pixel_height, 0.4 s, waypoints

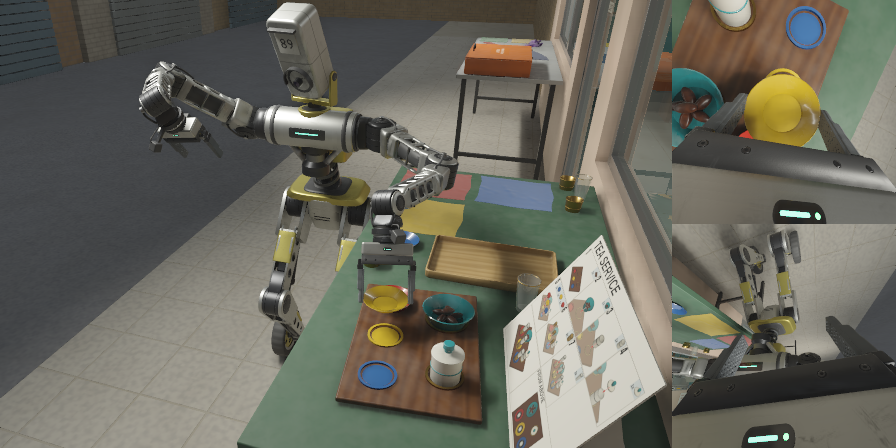R -374 490 1399, 34 81 49, -91 14 39, 110. L 111 670 959, -3 86 -50, -100 0 5, 96. Base. Camera 755, 0 45 89, 100 0 0

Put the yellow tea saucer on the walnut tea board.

R200152265 L385316062499500500496 B500500500
